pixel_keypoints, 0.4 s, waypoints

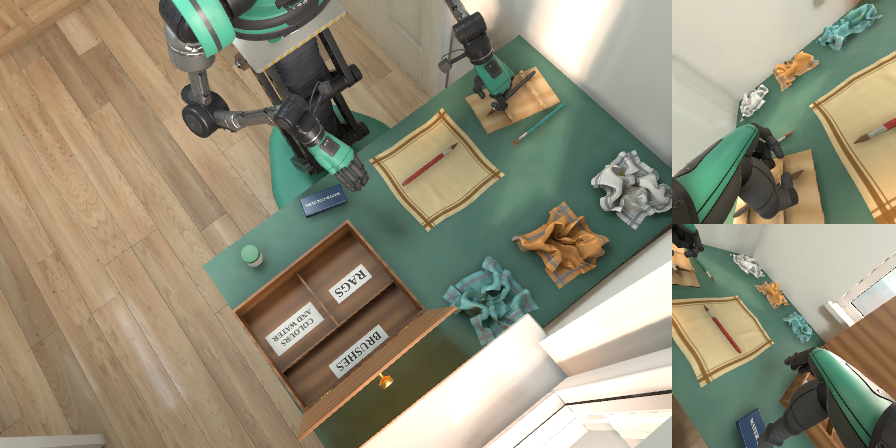R 20 -138 1370, 13 34 93, 82 48 -29, 96, tips 15 -12 123, 21 106 124, 4 106 125, -13 107 122, -28 104 102. L 401 -322 1476, 13 33 94, -67 -67 33, 12, tips 18 -28 106, 18 -66 108, 6 -44 74, -10 -41 66, -21 -39 59. Base. Camera 2203, -12 -33 -93

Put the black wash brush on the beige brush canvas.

R501380500t500500500i500500500m500500500r500500500l500500500 L684249522672285521681294521t500500500i500501500m500500500r500500499l501499500 B500500500
